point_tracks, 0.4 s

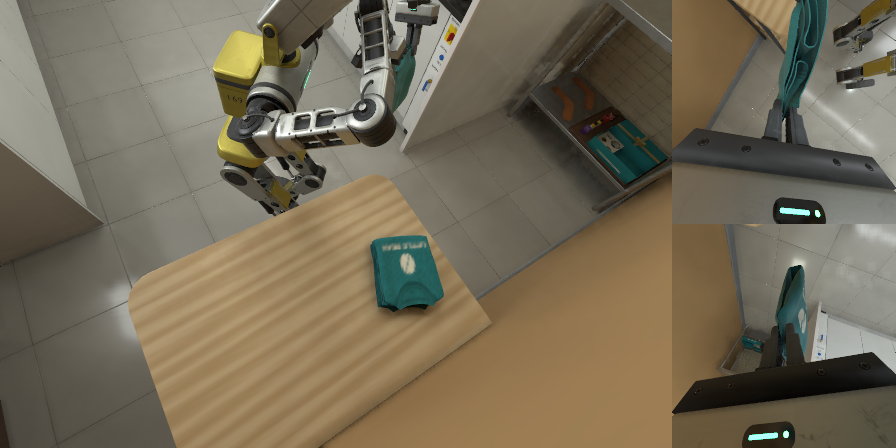R 153 -424 933, 33 32 89, -81 -39 44, 7. L 226 -522 986, -2 76 65, -82 -39 43, 7. Base. Camera 1768, 12 -41 -91
0: (380.0, 39.8, 0.826)
1: (392.8, 75.1, 0.927)
2: (384.4, 73.2, 0.939)
10: (417.4, 2.0, 0.908)
11: (406.0, 49.0, 0.992)
12: (414.1, 50.4, 0.980)
base: (0.000, 0.000, 0.000)

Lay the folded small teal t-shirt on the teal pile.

0: (380.1, 40.1, 0.825)
1: (392.8, 75.4, 0.927)
2: (384.6, 73.6, 0.938)
10: (417.8, 2.2, 0.908)
11: (406.4, 49.2, 0.991)
12: (414.3, 50.6, 0.980)
base: (0.027, -0.003, -0.222)
